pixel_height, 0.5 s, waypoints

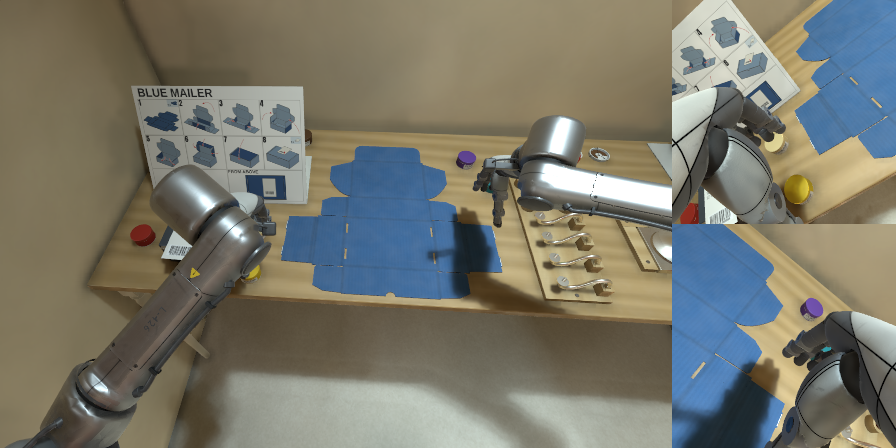R 327 595 489, -1 98 -20, 6 20 98, 104, tips 9 -10 133, 25 112 135, 6 113 135, -11 113 131. L -154 539 347, -1 99 -13, -7 -13 -99, 104, tips 9 10 133, 25 -112 135, 6 -113 135, -11 -113 131. Base. Camera 743, -1 81 59, 100 1 0

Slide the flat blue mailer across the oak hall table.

R477215083499500500500t500500500i500500500m500500500r500500500 L302197137492500501500t500500500i500500500 B500500500
